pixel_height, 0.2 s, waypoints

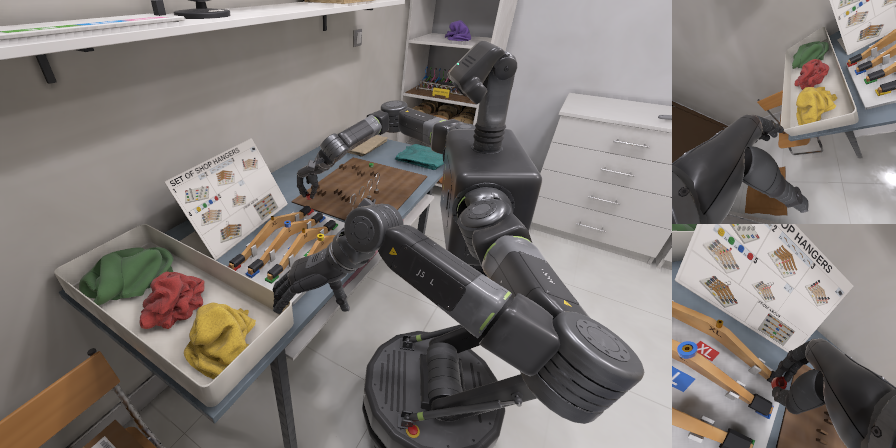R -99 657 1144, 0 100 0, -83 0 55, 13, tips 16 32 124, 24 59 125, 6 61 125, -10 42 56, -22 42 51. L -42 512 483, 0 100 0, 99 0 -16, 96, tips 15 12 123, 21 -106 124, 4 -106 125, -13 -107 122, -28 -104 102. Base. Camera 806, 0 57 82, 100 0 0

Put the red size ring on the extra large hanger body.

R294197150500500501487t500518493i499492497m500490495r500500500l500500500 L313301294500500500500
